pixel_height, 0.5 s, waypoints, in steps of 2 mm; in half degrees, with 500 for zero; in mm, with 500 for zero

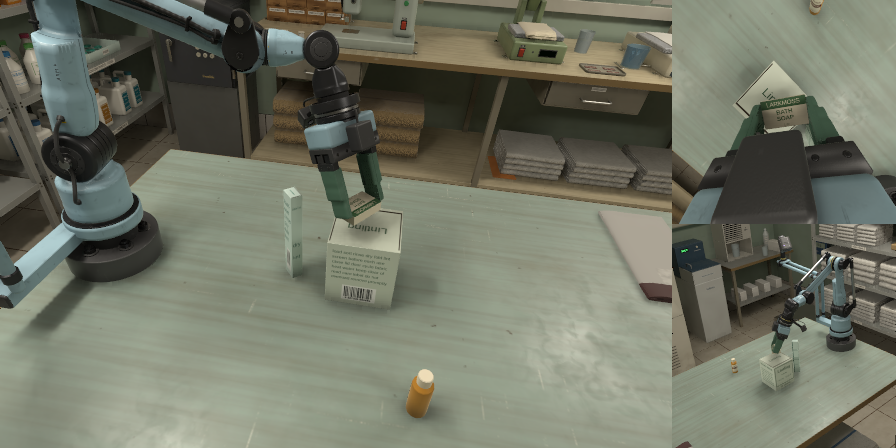R 50 347 518, 29 91 -29, -70 -1 -72, 61. Camera 1386, 3 60 80, 100 -5 0

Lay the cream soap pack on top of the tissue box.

R369205511501491499494
